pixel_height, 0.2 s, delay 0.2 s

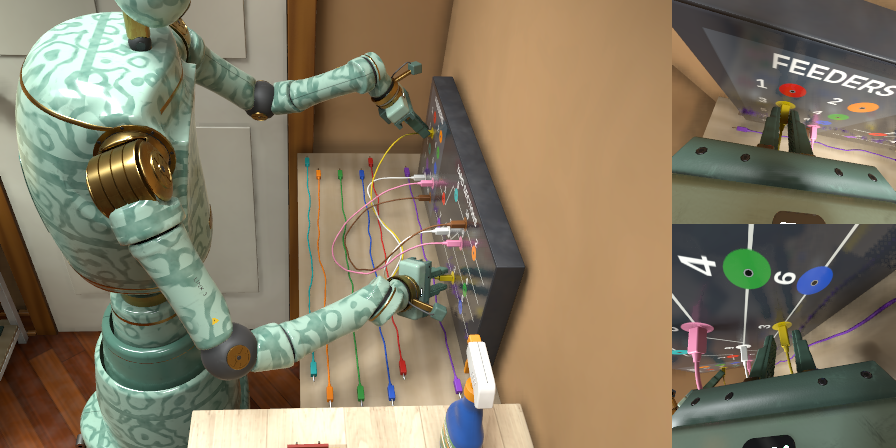R 255 953 930, 68 36 64, 0 87 -49, 24. L 241 830 1298, 70 71 5, 7 1 -100, 13. Base. Camera 1026, 3 66 75, 100 -4 0

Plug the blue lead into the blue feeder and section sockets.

R437278074500500500501 L421129196500500501511
